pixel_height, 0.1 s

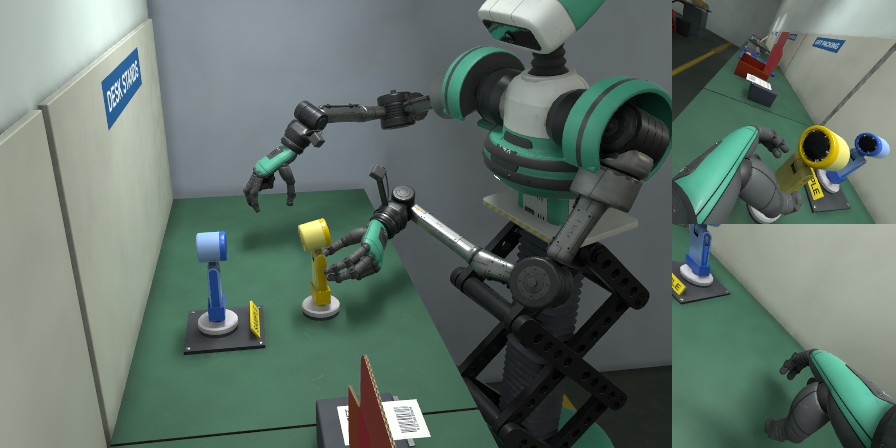R -152 553 1392, 0 100 1, -94 1 -33, 65, tips 15 7 124, 24 87 125, 7 87 125, -10 40 66, -22 39 60. L -19 560 1093, -90 39 -21, -24 -4 97, 57, tips 15 -10 124, 23 -83 125, 6 -83 125, -10 -40 64, -21 -39 60. Base. Camera 666, 0 40 92, 100 1 0

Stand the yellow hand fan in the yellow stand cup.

R272202113500500500501t500499500i500500500m500500500r500500499l500500500 L339258115500500500501t500500500i500499501m500499501r500500501l500500500 B500500500
